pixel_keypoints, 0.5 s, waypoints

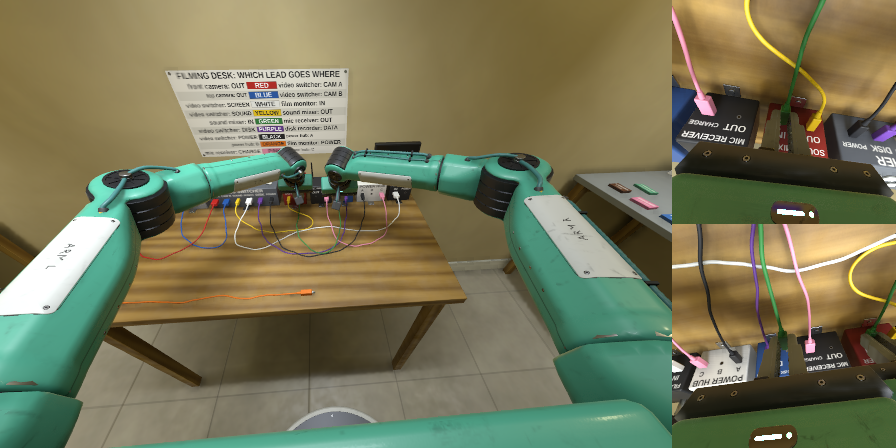R 8 -83 795, -3 37 93, -100 5 -5, 11. L -138 -99 847, -3 38 92, -100 5 -5, 11. Base. Head -4 43. Camera 561, 0 -73 -69

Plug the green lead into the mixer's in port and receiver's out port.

R503436501503464500498464501 L458431511461457511466456510 B500500500
